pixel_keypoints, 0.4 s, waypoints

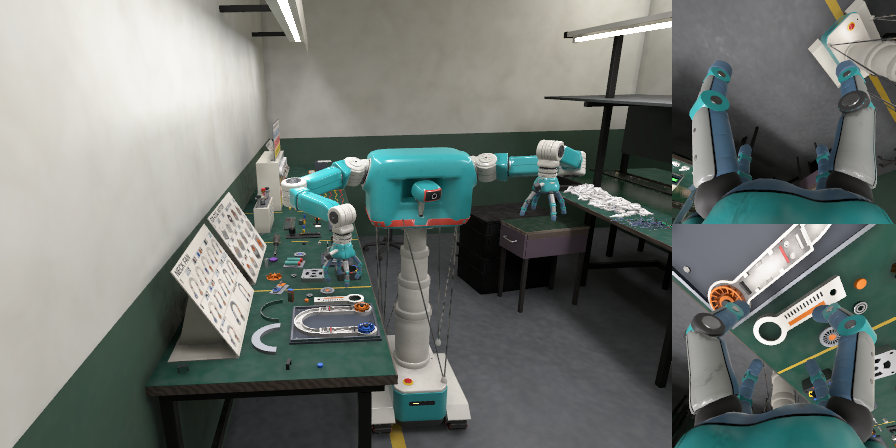R 22 177 1511, 2 96 29, -22 -28 93, 89, tips 0 -54 123, 47 0 123, 0 48 123, -48 0 123. L 720 -41 1583, 2 95 30, -100 3 -3, 126, tips 0 73 123, 73 0 123, 0 -73 123, -73 0 123. Base. Camera 1516, -2 -96 -30

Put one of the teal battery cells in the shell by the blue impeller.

R489519536499573552483564520t500513500i481500500m500481500r519500500 L708430500684482500725480500t500500500 B500500500
